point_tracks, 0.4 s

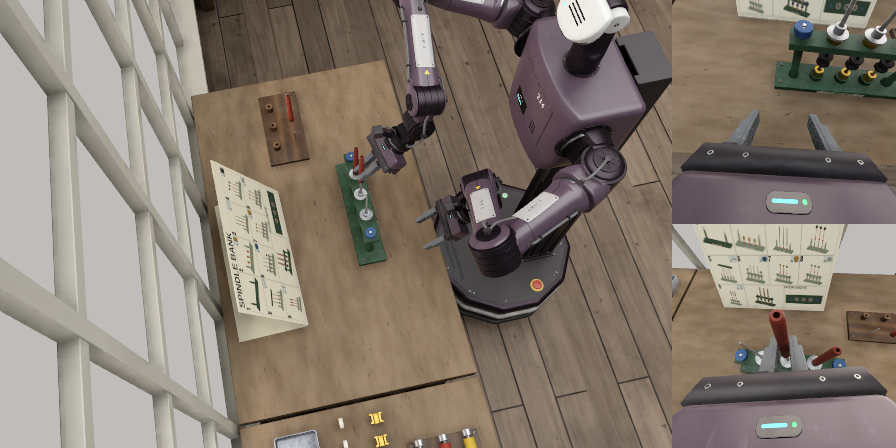R 65 -133 1680, -64 53 55, -37 -85 37, 14. L 242 24 1781, -68 42 60, -21 -90 39, 69. Base. Camera 1744, -2 -40 -92
0: (392.3, 143.9, 1.614)
1: (362.7, 177.0, 1.674)
2: (357.6, 166.2, 1.686)
10: (458.5, 213.1, 1.709)
11: (419.4, 217.2, 1.798)
12: (427.8, 246.8, 1.763)
base: (0.000, 0.000, 0.000)

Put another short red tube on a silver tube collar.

0: (390.9, 155.7, 1.673)
1: (362.1, 186.7, 1.734)
2: (357.7, 177.4, 1.745)
10: (458.3, 213.2, 1.709)
11: (419.2, 217.3, 1.798)
12: (427.7, 246.8, 1.764)
